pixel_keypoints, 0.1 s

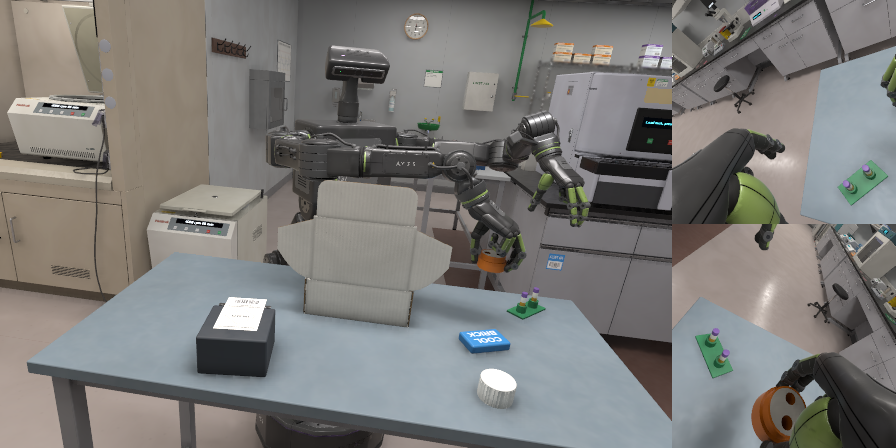R 339 81 909, -8 95 31, 92 19 -35, 51, tips 15 12 124, 24 79 125, 6 78 125, -10 42 56, -22 42 51. L 523 -24 1012, -7 95 32, -48 -31 82, 96, tips 15 12 123, 23 -106 124, 6 -106 125, -10 -40 66, -21 -39 60. Base. Camera 1342, 7 -95 -31

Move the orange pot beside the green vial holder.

R667505532643577527670586533t501512498i499494499m500494498r500499501l500500500 L727410500t500500500i500500500r499500500l500500500 B500500500
